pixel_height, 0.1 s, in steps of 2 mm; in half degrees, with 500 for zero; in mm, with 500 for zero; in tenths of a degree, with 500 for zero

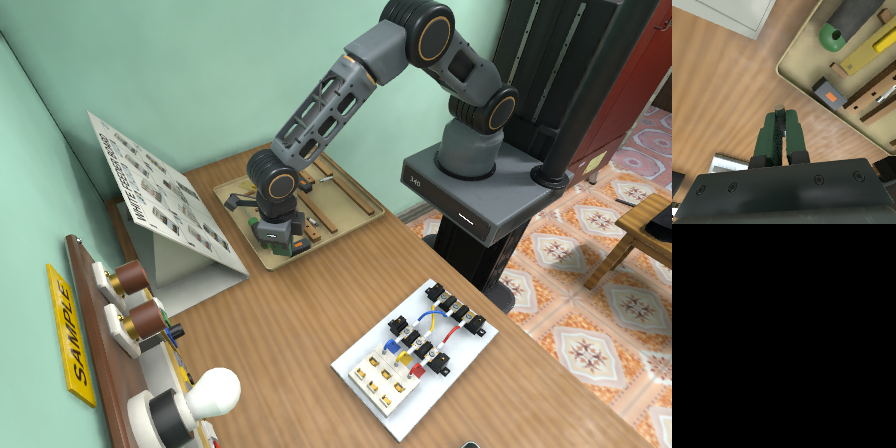R -109 590 505, 0 100 0, 16 0 99, 9. Base. Camera 1484, 0 72 70, 100 0 0

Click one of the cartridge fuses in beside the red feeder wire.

R295257453500484500497 B500500500
